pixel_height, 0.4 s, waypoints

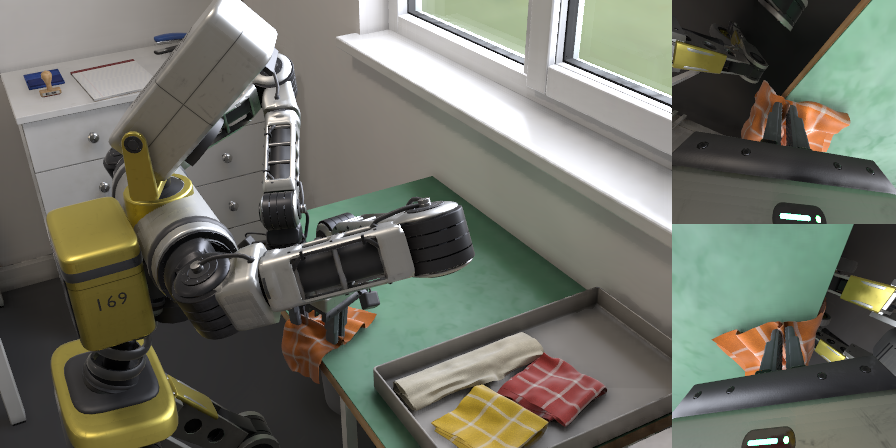R -44 853 1088, -8 99 7, -65 0 -76, 7. L -109 852 1144, 8 99 -7, 65 0 76, 8. Base. Camera 875, -3 50 86, 100 5 0

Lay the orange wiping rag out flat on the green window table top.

R366315019500514499498 L333294020500514500498
